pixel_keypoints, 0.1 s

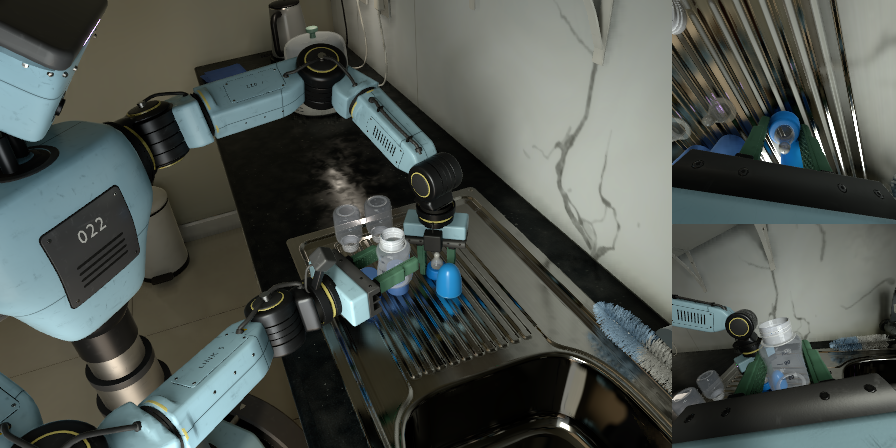R 92 49 802, 83 -40 38, 54 44 -72, 45. L 196 86 1052, 12 80 58, 95 8 -31, 41. Camera 1536, -12 -80 -58

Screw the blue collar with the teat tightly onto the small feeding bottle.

R494602499549534495573560504 L597473481612552483586547482
